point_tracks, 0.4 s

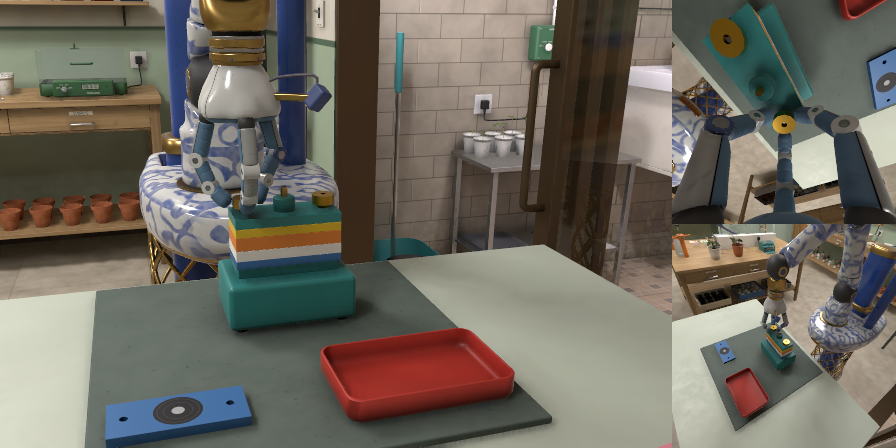R -107 -32 781, 0 95 30, -67 22 -71, 28, tips 0 -22 146, 20 11 146, -18 12 146. Base. Camera 365, 1 -95 -30
0: (237.6, 89.2, 0.745)
1: (257.3, 191.3, 0.798)
2: (225.3, 199.4, 0.764)
3: (0.000, -0.022, 0.146)
4: (0.020, 0.011, 0.146)
5: (-0.018, 0.012, 0.146)
base: (0.000, 0.000, 0.000)

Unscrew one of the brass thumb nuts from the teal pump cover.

0: (238.0, 88.6, 0.744)
1: (263.3, 195.7, 0.778)
2: (220.4, 193.9, 0.784)
3: (0.000, -0.024, 0.147)
4: (0.021, 0.012, 0.147)
5: (-0.020, 0.012, 0.147)
base: (0.000, 0.000, 0.001)
